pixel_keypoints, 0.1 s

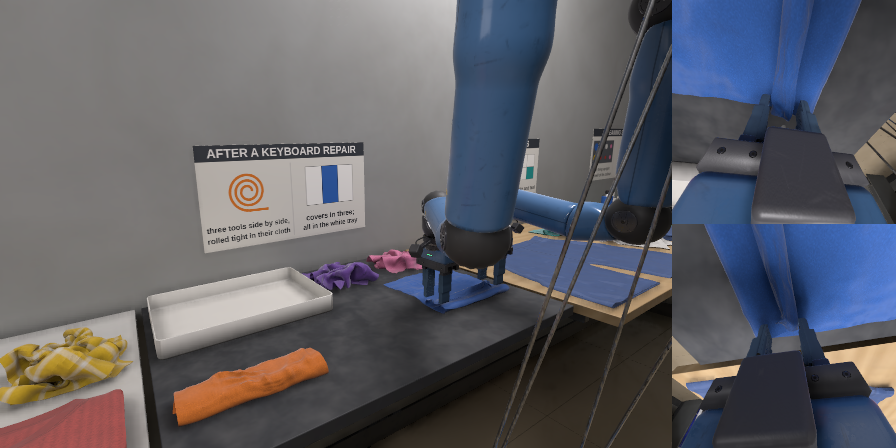R 430 148 991, 4 98 20, -51 -16 85, 40. L 251 176 888, 3 98 19, 51 15 -85, 40. Base. Camera 388, -4 -98 -20

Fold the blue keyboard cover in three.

R654515501661582501643573501 L599533502 B500500500
